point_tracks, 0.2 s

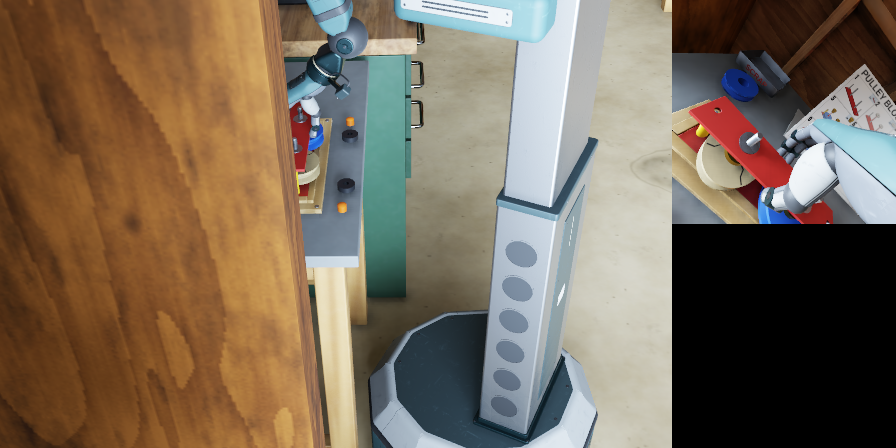R -79 -186 1670, 6 72 69, -100 1 8, 45, tips 15 16 124, 24 76 125, 6 76 126. Base. Camera 1847, -6 -77 -63
0: (290.1, 81.7, 1.587)
1: (312.0, 130.9, 1.668)
2: (280.3, 131.5, 1.673)
3: (0.015, 0.016, 0.124)
4: (0.024, 0.076, 0.125)
5: (0.006, 0.076, 0.126)
base: (0.000, 0.000, 0.000)

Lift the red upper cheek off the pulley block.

0: (290.1, 75.6, 1.579)
1: (308.5, 125.4, 1.660)
2: (283.9, 125.9, 1.664)
3: (0.016, 0.036, 0.121)
4: (0.023, 0.065, 0.124)
5: (0.006, 0.065, 0.122)
